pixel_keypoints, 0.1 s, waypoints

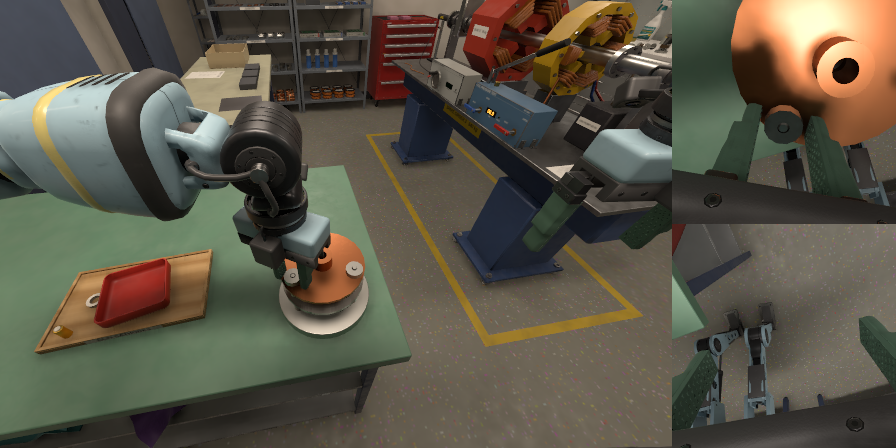R 292 16 292, 0 71 70, 100 -2 2, 110. L -66 78 385, 0 71 70, 92 28 -29, 35. Base. Camera 449, 0 -71 -70

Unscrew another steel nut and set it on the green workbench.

R847375499693521500801517500 L444489502463595475450555525 B500500500
